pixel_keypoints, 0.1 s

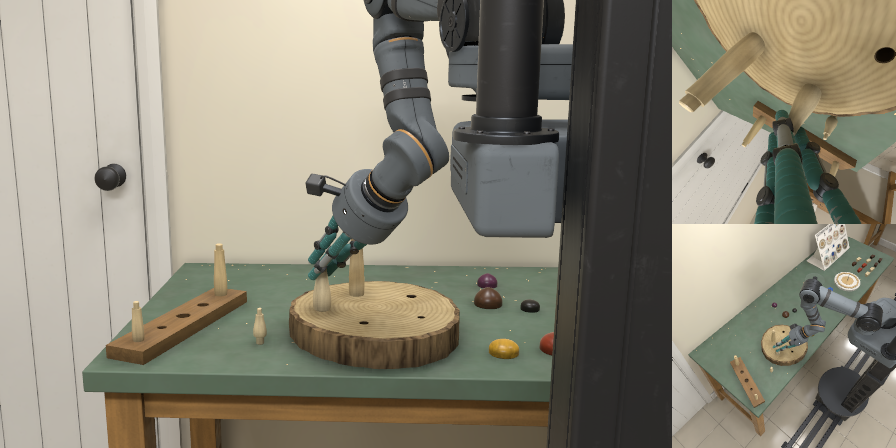R -26 70 1205, -46 57 68, 46 81 -36, 21. Base. Camera 1274, 0 -98 -22

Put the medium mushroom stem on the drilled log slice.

R518505501481558498486574504 B500500500
